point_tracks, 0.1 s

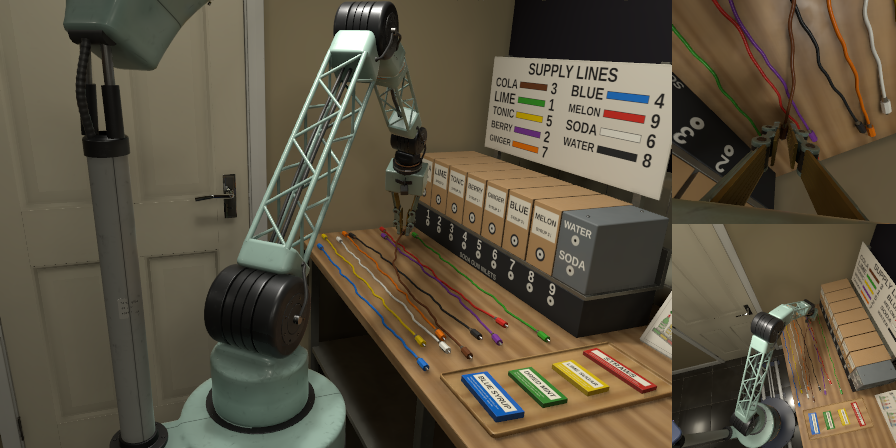R 228 11 1793, 4 78 62, -94 -18 28, 15. Base. Camera 638, 2 -95 -32
0: (404.6, 197.2, 1.718)
1: (408.2, 227.2, 1.788)
2: (398.0, 225.3, 1.798)
base: (0.000, 0.000, 0.000)

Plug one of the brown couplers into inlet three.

0: (404.1, 191.8, 1.705)
1: (408.9, 222.3, 1.772)
2: (403.2, 221.3, 1.780)
